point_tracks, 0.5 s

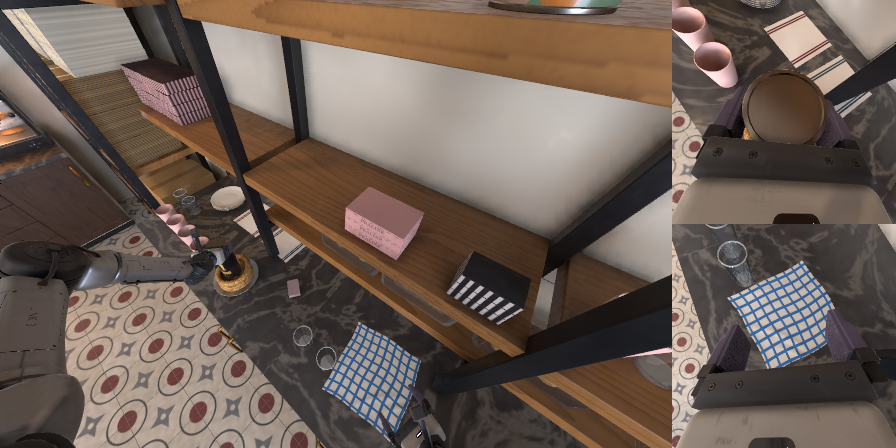R 166 476 585, -36 -15 92, 82 -53 24, 94. L -459 93 871, -12 -28 95, 99 -11 9, 78. Base. Head 29 49. Camera 954, 0 -66 -75
0: (434.0, 456.0, 0.475)
1: (382.0, 421.3, 0.572)
2: (414.7, 389.9, 0.599)
10: (203.3, 260.7, 0.756)
11: (229.9, 245.5, 0.875)
12: (203.6, 248.5, 0.866)
base: (0.000, 0.000, 0.000)
head: (0.500, 0.851)

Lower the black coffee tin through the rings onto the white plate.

0: (433.8, 455.9, 0.475)
1: (381.8, 421.2, 0.572)
2: (414.5, 389.8, 0.599)
10: (209.0, 267.6, 0.791)
11: (232.6, 252.2, 0.909)
12: (209.9, 254.9, 0.901)
